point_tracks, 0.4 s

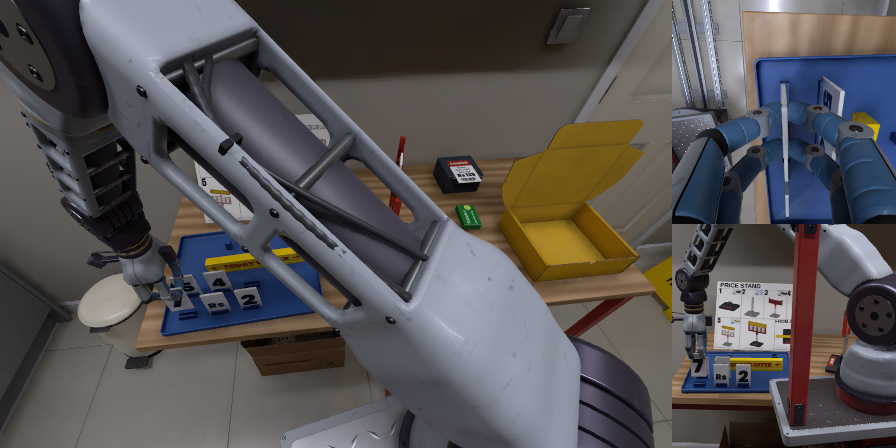R -354 141 656, 0 68 73, -17 -72 67, 0, tips 18 -6 146, 18 8 146, -18 8 146, -18 -6 146. Base. Head -17 47. Camera 1505, 0 -68 -73
0: (142.3, 255.5, 0.568)
1: (167.0, 293.7, 0.650)
2: (168.8, 285.5, 0.663)
3: (0.018, -0.006, 0.146)
4: (0.018, 0.008, 0.146)
5: (-0.018, 0.008, 0.146)
6: (-0.018, -0.006, 0.146)
base: (0.000, 0.000, 0.000)
head: (-0.289, 0.825)

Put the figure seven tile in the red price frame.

0: (161.8, 224.3, 0.539)
1: (184.2, 268.4, 0.621)
2: (187.8, 260.2, 0.634)
3: (0.018, 0.019, 0.129)
4: (0.018, -0.029, 0.120)
5: (-0.018, -0.030, 0.119)
6: (-0.018, 0.029, 0.121)
